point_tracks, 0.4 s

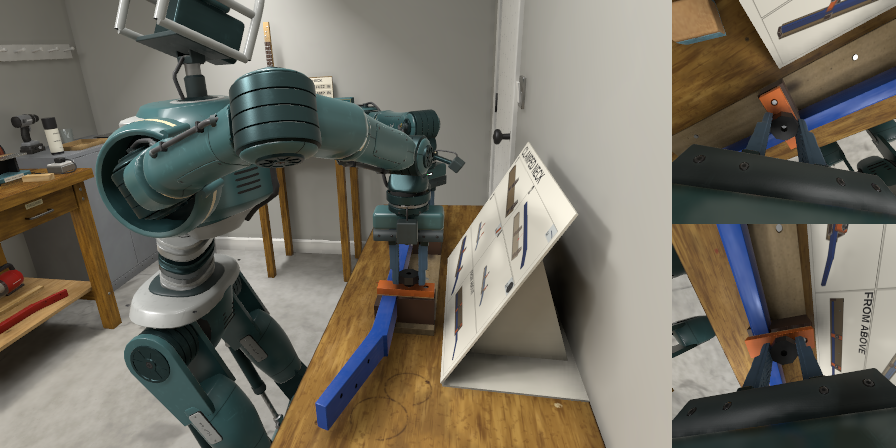R 124 89 783, 6 94 35, 98 1 -21, 33. L 193 -13 1041, 6 94 34, -81 25 -53, 32. Base. Camera 1338, -7 -93 -35
0: (407.3, 208.4, 0.742)
1: (392.4, 274.7, 0.789)
2: (423.6, 275.8, 0.778)
10: (420.5, 165.4, 1.000)
11: (412.1, 220.3, 1.027)
12: (428.5, 214.6, 1.055)
base: (0.000, 0.000, 0.000)

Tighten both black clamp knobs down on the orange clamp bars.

0: (407.9, 208.5, 0.741)
1: (388.6, 274.6, 0.790)
2: (428.7, 276.0, 0.776)
10: (420.5, 165.4, 1.000)
11: (409.6, 221.1, 1.023)
12: (430.8, 213.9, 1.059)
